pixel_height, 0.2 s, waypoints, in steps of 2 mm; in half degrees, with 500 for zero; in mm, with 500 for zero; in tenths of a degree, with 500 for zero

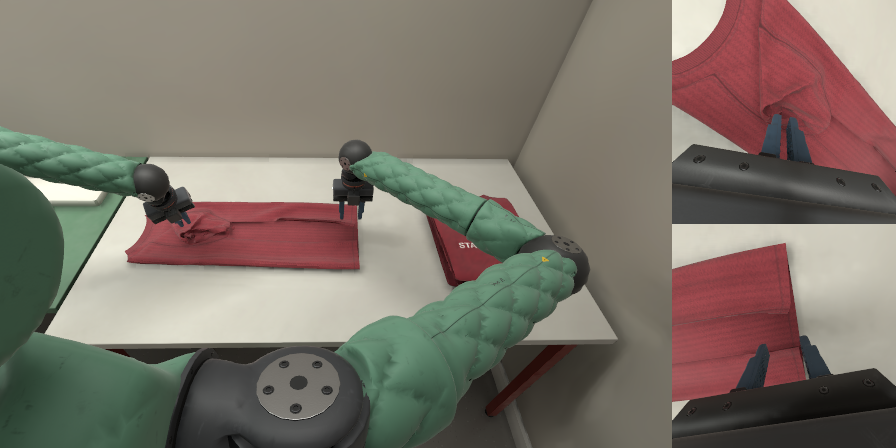R 62 736 756, 0 100 0, 100 0 2, 44. L -424 730 713, 2 94 33, 88 -17 45, 10. Base. Camera 1625, 2 72 70, 100 -2 0

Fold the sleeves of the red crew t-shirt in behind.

R350214445500501500500 L185219442511530507501 B500500500
